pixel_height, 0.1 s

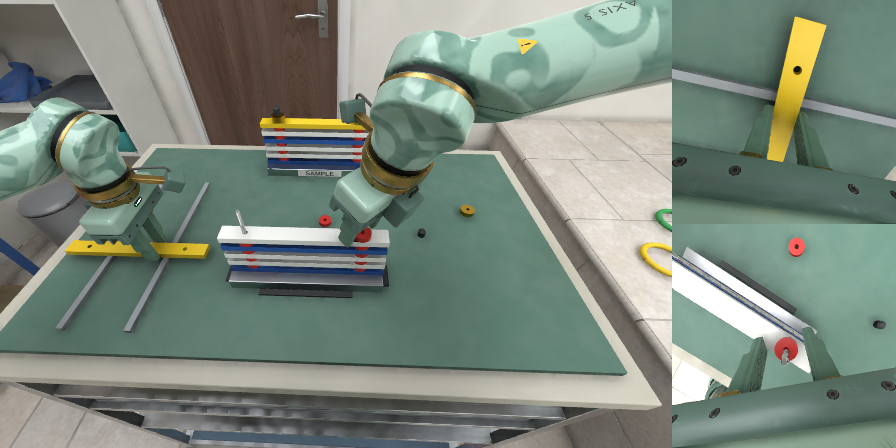R 33 297 275, -19 96 22, 73 -1 68, 41. L -314 390 316, 0 100 1, -3 1 -100, 24. Base. Head -4 46. Camera 424, 0 73 69, 100 0 0

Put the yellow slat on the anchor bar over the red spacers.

R361225134 L154246034500500500491 B500500500
